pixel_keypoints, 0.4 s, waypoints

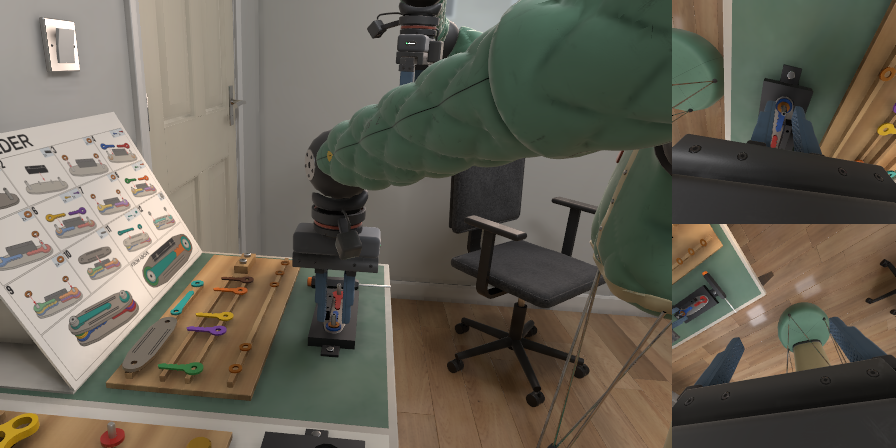R 140 -217 893, -4 95 32, 34 -29 89, 110. L -3 122 669, -4 95 32, -100 -7 7, 23. Base. Camera 1190, 4 -95 -32

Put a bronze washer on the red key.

R580220500567327500581320500 L486474530467593528499596527 B500500500
